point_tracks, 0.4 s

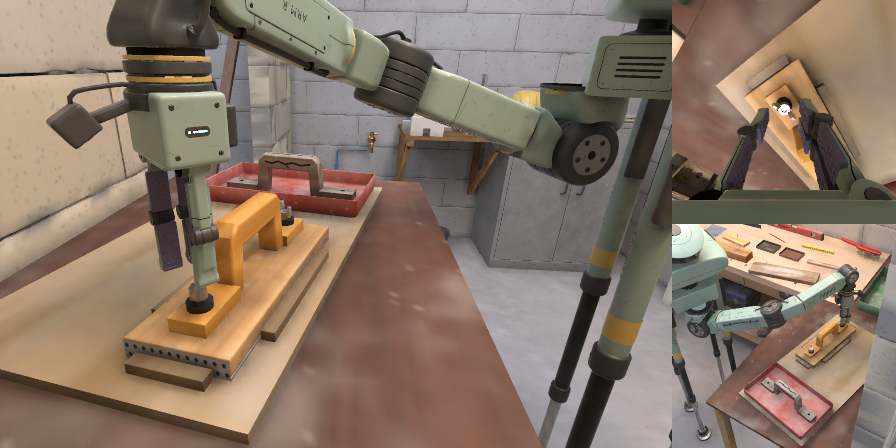R -133 30 369, -2 92 38, -66 -30 69, 38. Base. Camera 1169, 2 -92 -38
0: (175.4, 124.0, 0.323)
1: (205.8, 267.0, 0.349)
2: (180.2, 244.6, 0.389)
base: (0.000, 0.000, 0.000)

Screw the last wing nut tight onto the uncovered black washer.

0: (177.0, 124.5, 0.324)
1: (225.1, 255.3, 0.372)
2: (161.4, 255.4, 0.368)
